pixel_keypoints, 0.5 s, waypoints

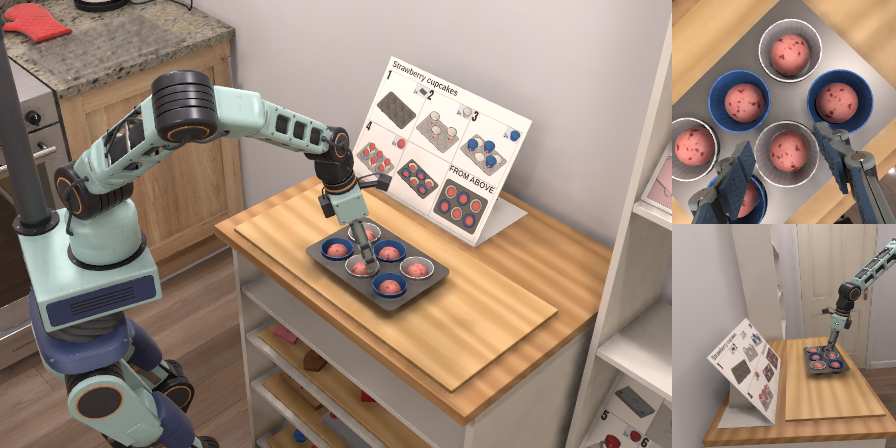R 61 56 1738, 29 73 63, 22 59 -78, 63. Camera 1180, -1 -80 -60

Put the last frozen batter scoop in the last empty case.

R511426471518462489537530455
